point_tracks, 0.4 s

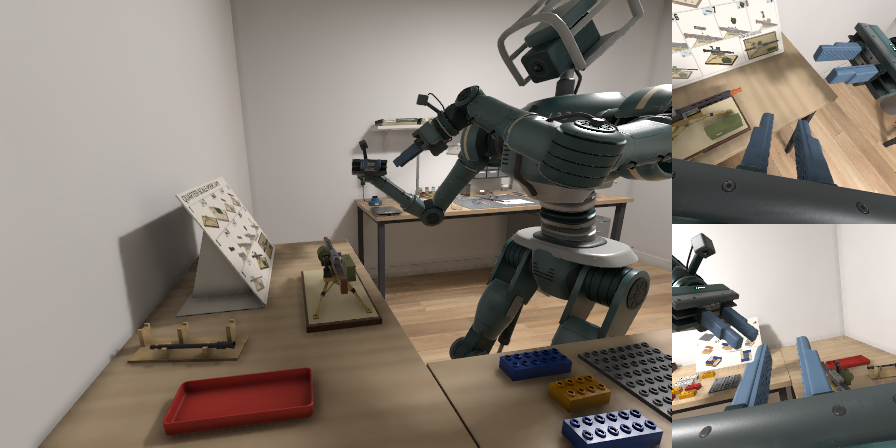R 106 -179 907, -2 5 -100, -100 -3 2, 26. L 170 -164 812, -67 52 53, 53 -17 83, 22. Base. Camera 345, -4 -97 -24
0: (367.5, 167.6, 1.027)
1: (379.0, 162.4, 0.907)
2: (363.1, 162.0, 0.908)
10: (438.5, 129.5, 0.748)
11: (402.6, 160.5, 0.829)
12: (396.9, 160.5, 0.794)
base: (0.000, 0.000, 0.000)

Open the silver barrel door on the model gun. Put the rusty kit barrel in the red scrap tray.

10: (418.7, 160.6, 0.760)
11: (384.5, 192.9, 0.823)
12: (382.7, 195.5, 0.783)
